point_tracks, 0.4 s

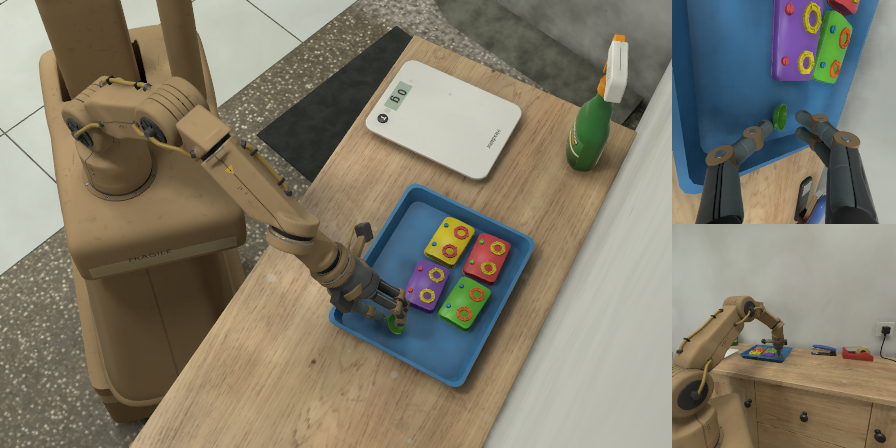R 75 130 1318, 57 54 61, 77 -12 -62, 22, tips 0 -18 122, 10 18 124, -10 17 123. Camera 1239, 2 -50 -87
0: (339.4, 271.2, 1.245)
1: (375.5, 314.6, 1.331)
2: (399.0, 312.9, 1.306)
3: (0.000, -0.018, 0.122)
4: (0.010, 0.018, 0.124)
5: (-0.010, 0.017, 0.123)

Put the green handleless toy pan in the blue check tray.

0: (325.4, 247.7, 1.198)
1: (359.3, 294.6, 1.290)
2: (392.7, 291.6, 1.254)
3: (0.000, -0.026, 0.122)
4: (0.010, 0.026, 0.123)
5: (-0.010, 0.025, 0.123)
